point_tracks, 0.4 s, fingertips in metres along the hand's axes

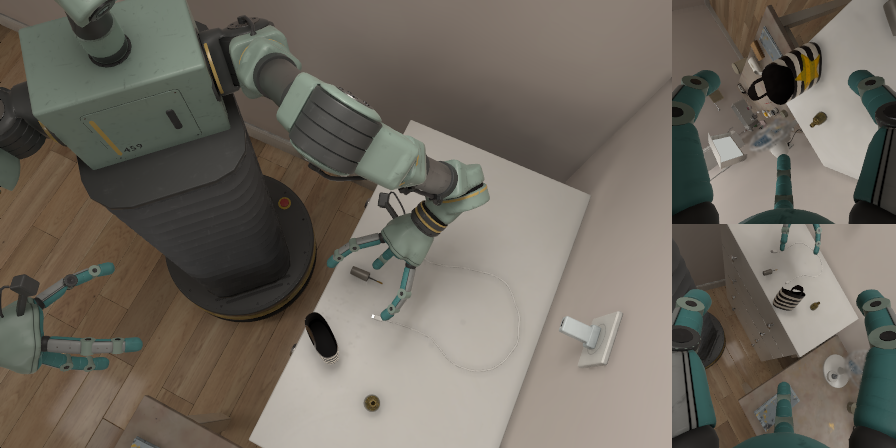R -314 142 727, 76 1 65, 23 93 -28, 142, tips 0 -82 147, 71 41 147, -71 41 147. L 56 99 936, -60 65 46, 35 -30 89, 132, tips 0 74 147, 64 -37 147, -64 -37 147. Camera 1111, -1 -32 -95
0: (9.8, 336.2, 0.649)
1: (103.8, 269.0, 0.749)
2: (116.6, 383.7, 0.704)
3 thumb: (0.000, -0.082, 0.147)
4 index: (0.071, 0.041, 0.147)
5 middle: (-0.071, 0.041, 0.147)
10: (410.6, 234.9, 0.881)
11: (377.7, 262.4, 1.003)
12: (352.5, 295.8, 0.868)
13 thumb: (0.000, 0.074, 0.147)
14 index: (0.064, -0.037, 0.147)
15 middle: (-0.064, -0.037, 0.147)

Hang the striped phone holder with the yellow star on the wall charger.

0: (9.1, 336.5, 0.649)
1: (103.3, 269.3, 0.749)
2: (116.0, 384.0, 0.704)
10: (399.5, 276.4, 0.894)
11: (380.6, 296.7, 1.024)
12: (330.9, 320.1, 0.909)
